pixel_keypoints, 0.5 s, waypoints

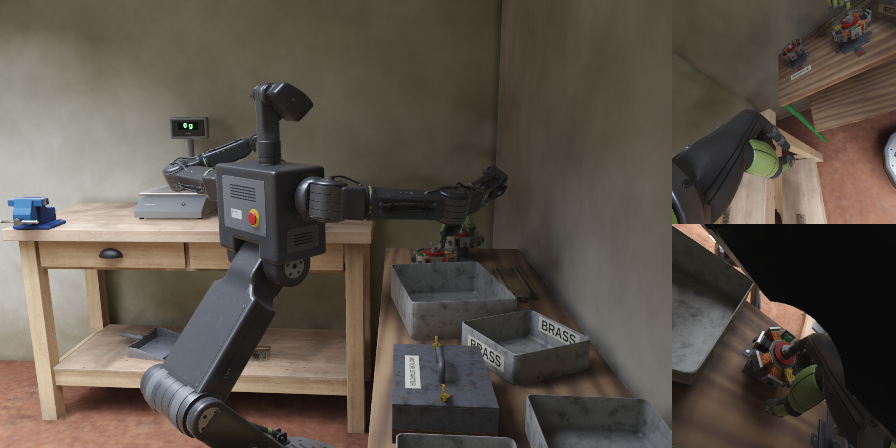R 365 60 1787, 2 98 21, -99 -1 12, 47, tips 15 3 125, 16 88 126, 6 44 74, -10 40 66, -22 38 59. L -151 -92 2058, 3 98 21, -98 7 -20, 0, tips 15 -36 124, 16 -58 125, 6 -43 75, -10 -40 66, -21 -39 59. Base. Camera 562, -2 -98 -21

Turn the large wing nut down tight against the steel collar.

R620467499628525500610525499t501510489i500490482m500500500r500500500l501500499 L455408500453459500459459500t500500500i500499501m499500500r500500501l500500500 B500500500
